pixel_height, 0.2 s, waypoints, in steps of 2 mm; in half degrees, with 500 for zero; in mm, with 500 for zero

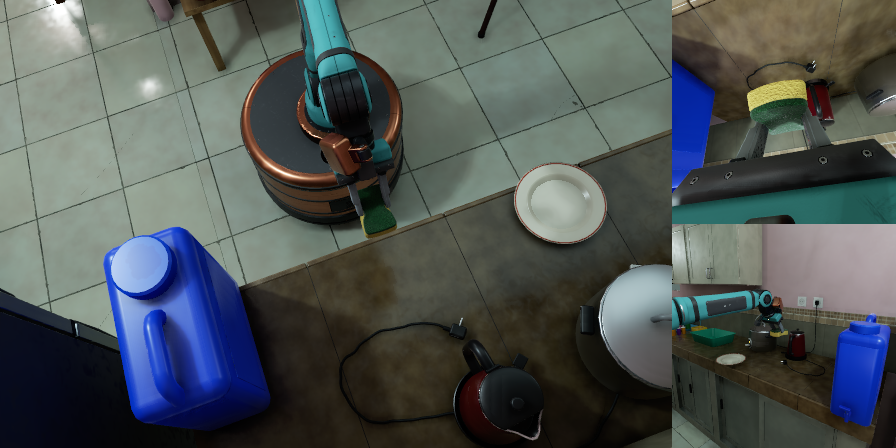R -35 1046 459, 17 79 -59, 96 1 29, 45. Camera 2208, -10 92 37, 99 10 0

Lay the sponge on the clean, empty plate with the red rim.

R424200552500498500499
